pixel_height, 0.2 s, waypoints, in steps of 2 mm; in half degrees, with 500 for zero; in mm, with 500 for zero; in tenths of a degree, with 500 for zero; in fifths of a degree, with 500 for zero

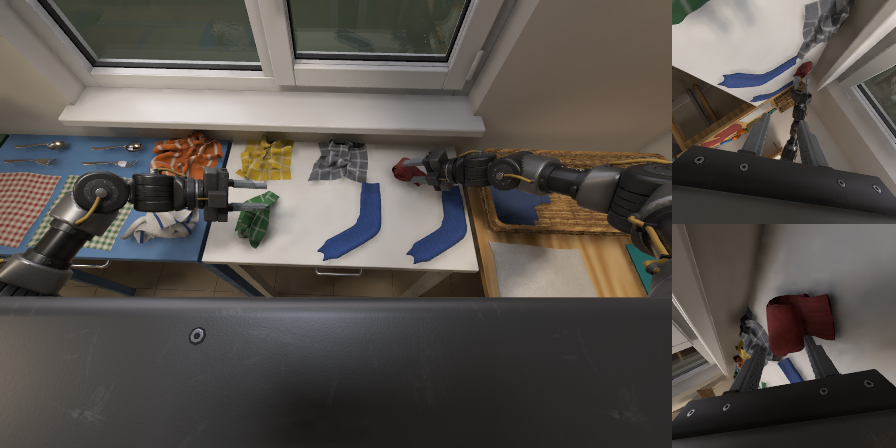R 232 685 510, -61 65 46, 52 76 -38, 55. L -177 548 337, 89 41 21, 16 -70 69, 38. Base. Head 0 64. Camera 1538, 0 90 43, 100 0 0

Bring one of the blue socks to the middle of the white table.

R414171431500500500500 L260195495 B500500500
